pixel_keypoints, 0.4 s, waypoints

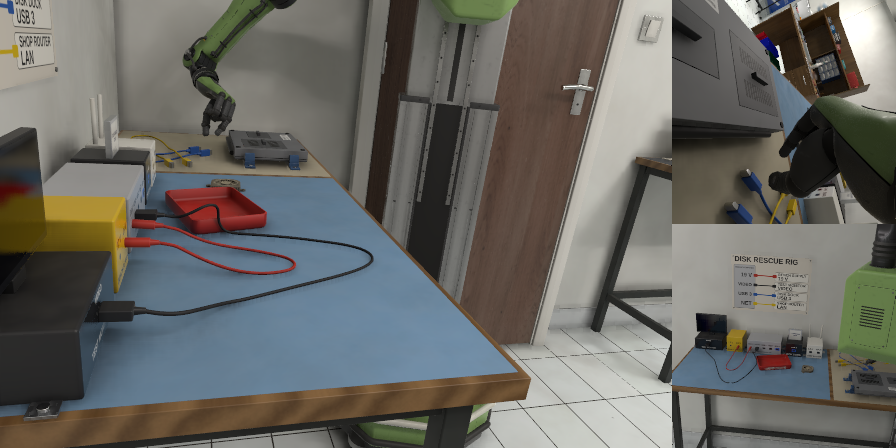R -303 -229 1204, -22 94 -25, 87 7 -49, 11, tips 15 28 125, 16 66 125, 6 43 74, -10 40 66. Base. Camera 268, 10 -94 -33

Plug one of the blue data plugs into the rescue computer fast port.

R393329503365386505375389501t500500500i500500500r500500501 B500500500
